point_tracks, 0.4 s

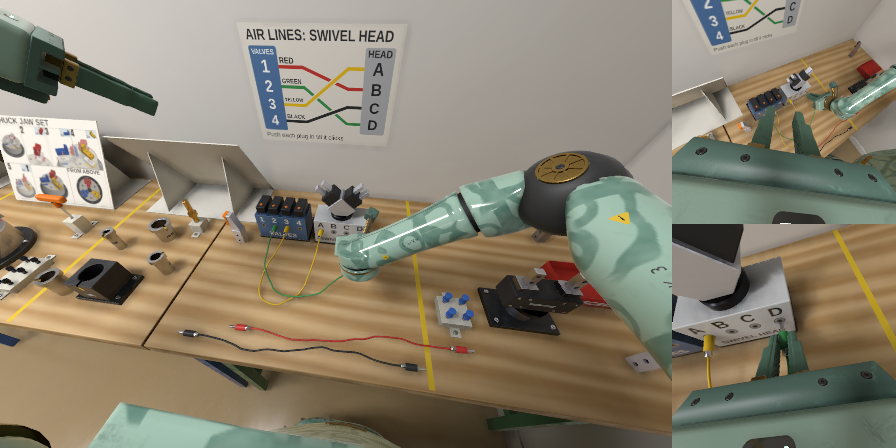R 65 52 629, 10 -4 99, 99 10 -10, 13. L -270 -172 313, 57 10 82, 66 54 -53, 26. Base. Camera 1434, 0 -70 -71
0: (358.3, 248.3, 0.510)
1: (352.4, 241.0, 0.631)
2: (364.0, 242.3, 0.627)
10: (-17.6, 31.1, 0.215)
11: (145.2, 104.3, 0.301)
12: (138.6, 96.1, 0.325)
base: (0.000, 0.000, 0.000)

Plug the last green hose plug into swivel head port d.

0: (358.8, 244.0, 0.518)
1: (355.0, 237.8, 0.638)
2: (362.1, 238.6, 0.636)
10: (-17.5, 31.3, 0.215)
11: (145.1, 104.4, 0.301)
12: (138.6, 96.2, 0.325)
